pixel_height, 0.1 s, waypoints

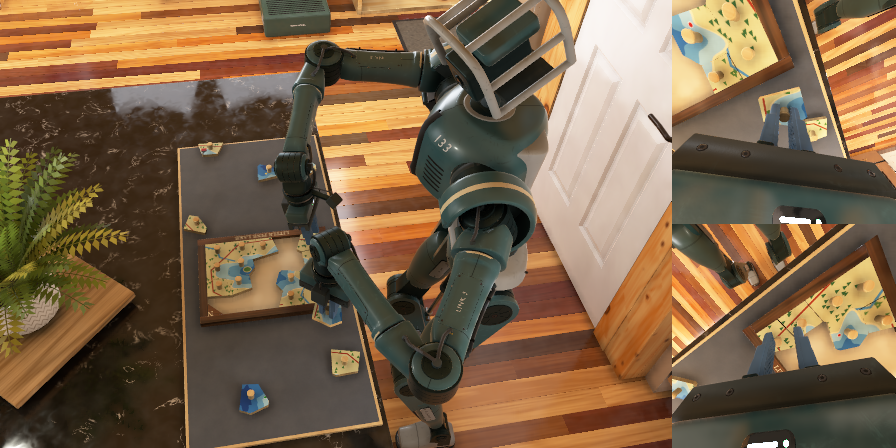R -27 1160 975, 19 98 -4, -21 0 -98, 27. L 11 1157 767, 0 100 -1, 87 0 -48, 13. Base. Camera 1236, 2 75 66, 100 -2 0

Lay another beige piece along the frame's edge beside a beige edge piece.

R310224078499500497500 L321305081500477500487 B500500500
